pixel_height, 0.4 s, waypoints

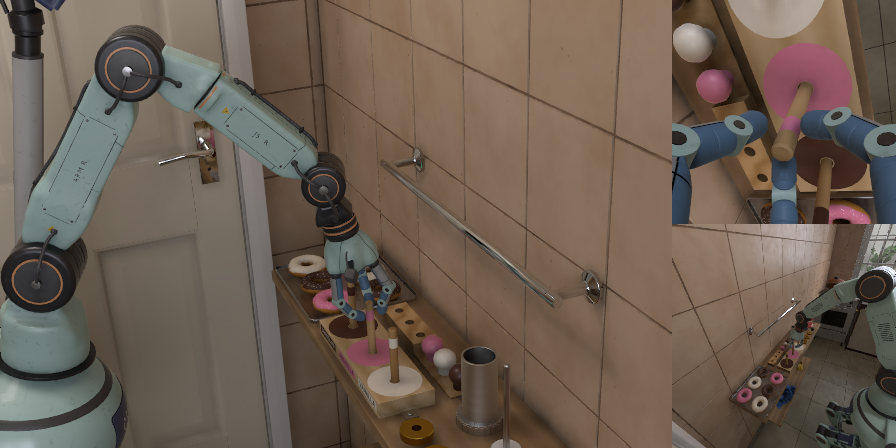R 6 782 1411, 25 97 3, -85 20 49, 26, tips 0 -21 146, 18 11 146, -18 11 146. Base. Camera 903, -3 40 91, 100 7 0

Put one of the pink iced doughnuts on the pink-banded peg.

R368299134500500500501t500499500i501500500m500500500 B500500500
